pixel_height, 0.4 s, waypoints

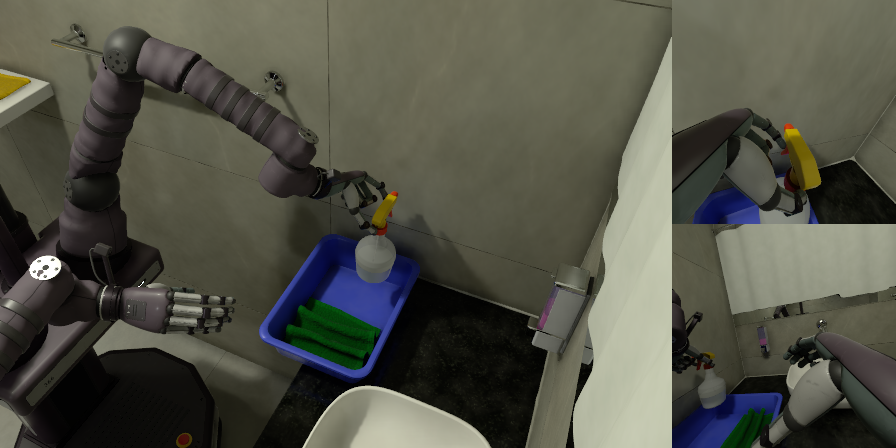R -241 815 661, 71 53 46, 69 -43 -57, 114, tips 15 -24 137, 21 109 141, 4 109 141, -13 110 136, -28 111 118. L 92 826 892, 63 72 -27, -46 7 -89, 43, tips 15 -2 140, 15 -82 140, 6 -38 65, -9 -36 58, -23 -36 52. Camera 1102, 0 69 73, 100 0 0

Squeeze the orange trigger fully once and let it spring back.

R207297287 L369214275501496501485t502491500i501510499m500500500r500500500l500500500
